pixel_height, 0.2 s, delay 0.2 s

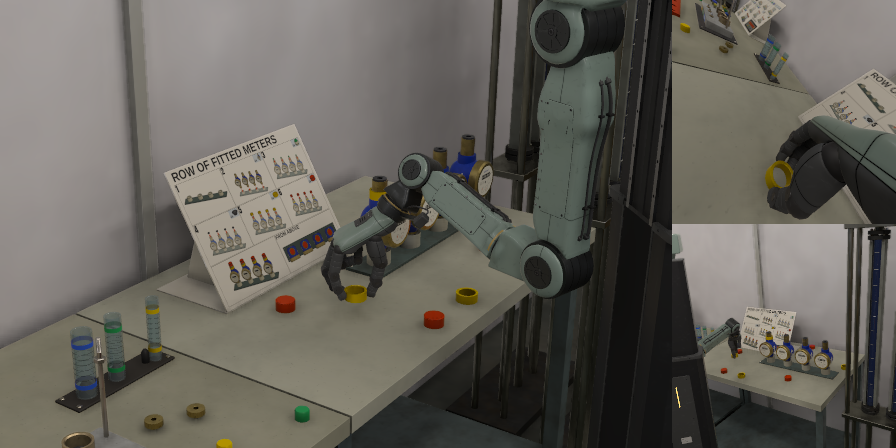R 42 889 1913, -1 100 0, -100 -1 -7, 37, tips 20 27 149, 31 84 150, 8 83 150, -14 50 72. Base. Camera 941, 0 37 93, 100 0 0

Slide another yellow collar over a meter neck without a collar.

R365241127502512500485t500510498i499495499m500494498r500501496 B500500500
